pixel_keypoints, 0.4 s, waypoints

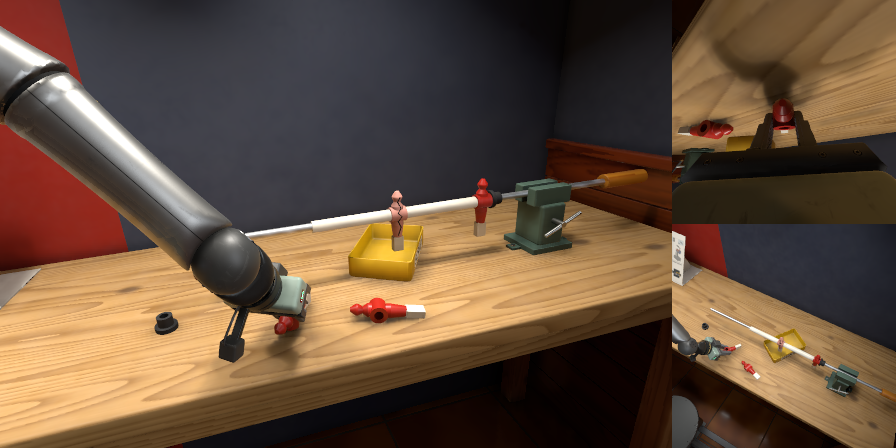R -77 147 643, 23 47 85, -96 -3 27, 29. Base. Camera 383, -7 -94 -35

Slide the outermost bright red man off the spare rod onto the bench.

R425600503459635509447634497 B500500500
